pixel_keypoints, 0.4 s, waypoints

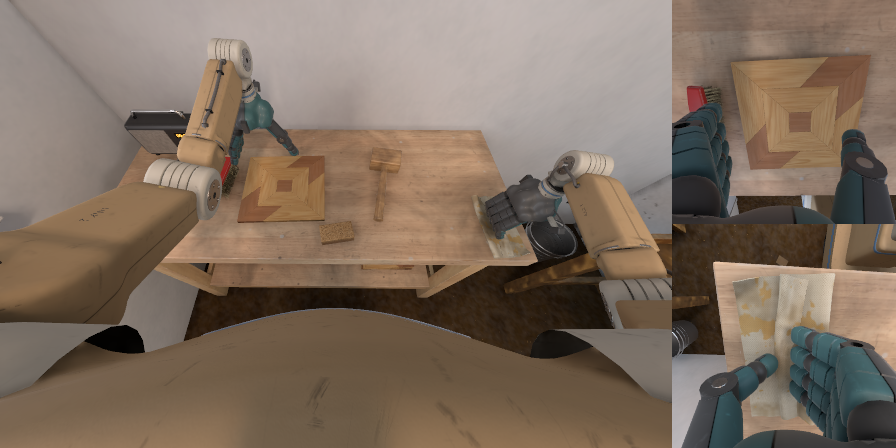R 563 -4 754, -3 48 88, -100 1 -4, 16, tips 0 -22 180, 43 20 183, 14 20 183, -14 20 183, -43 20 183. L -237 -247 741, 0 48 88, 100 1 0, 156, tips 0 97 180, 43 -93 183, 14 -93 183, -14 -93 183, -43 -93 183. Camera 1571, 0 -48 -88

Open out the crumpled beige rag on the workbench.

R695467502670496501663497501t500505500i500494500m500494500r500494500l500494500 L416339500454388500401387500
